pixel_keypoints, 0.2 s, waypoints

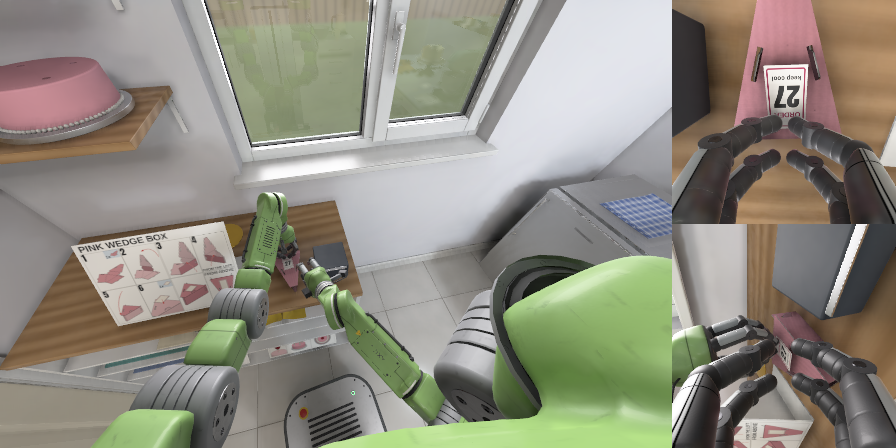R -99 155 755, -44 -20 88, 28 90 34, 14, tips 18 -15 147, 18 15 147, -18 15 147, -18 -15 146. L -190 108 854, -1 64 77, -96 22 -19, 4, tips 17 11 147, 18 -10 147, -18 -10 147, -18 10 147. Base. Camera 1661, 0 -64 -77

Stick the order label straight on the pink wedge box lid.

R483590502469562505472571500t500500500i500500500m500500500r500500500 L444519491445548494455544497t500503501i500493502m500500500r500501500 B500500500
